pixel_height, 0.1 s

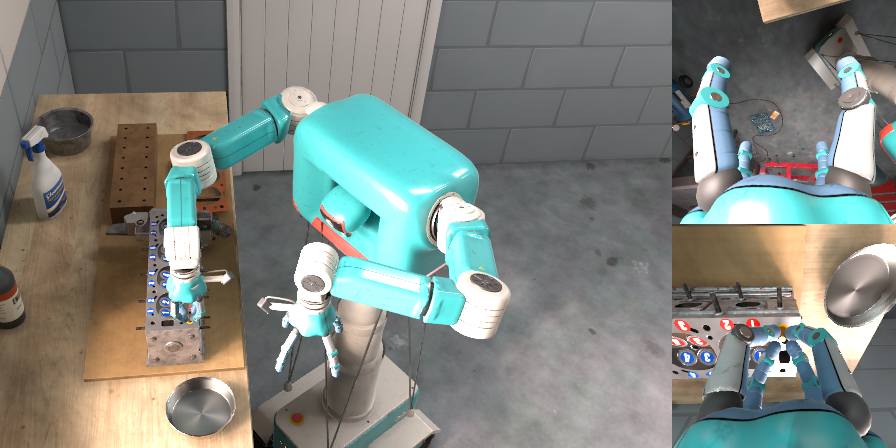R -226 1275 1065, 1 100 -2, -60 -1 -80, 13, tips 0 -14 123, 11 0 123, 0 12 123, -14 0 123. L 37 1130 878, 0 100 0, -66 0 75, 126, tips 0 73 123, 73 0 123, 0 -73 123, -73 0 123. Base. Camera 1441, 5 68 73, 100 -8 0

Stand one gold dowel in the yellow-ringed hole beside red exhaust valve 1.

R188311171501500500504t500500500i505500500m500504500r499500500 L310345311500500500500 B500500500
